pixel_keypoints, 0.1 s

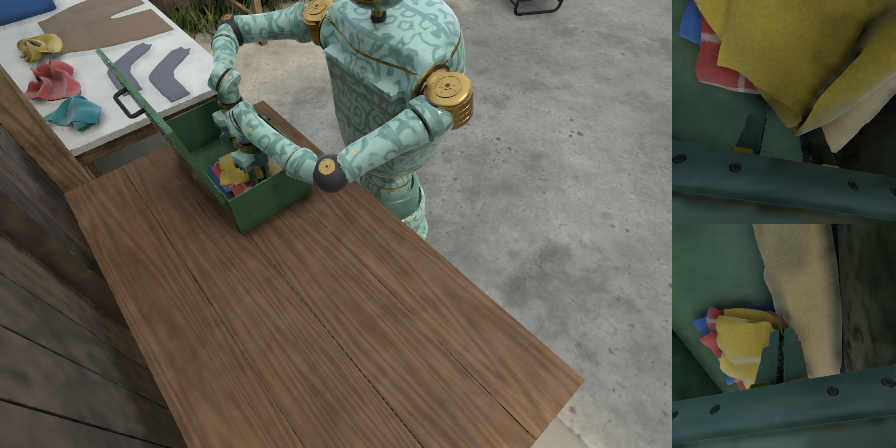R -294 -252 1172, 3 65 76, 79 -49 38, 3. L -227 -138 1132, 7 62 78, 64 -63 45, 34. Base. Camera 863, -2 -59 -81

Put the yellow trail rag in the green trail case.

R396328500403380502408377499 L415385502430425500419437503 B500500500
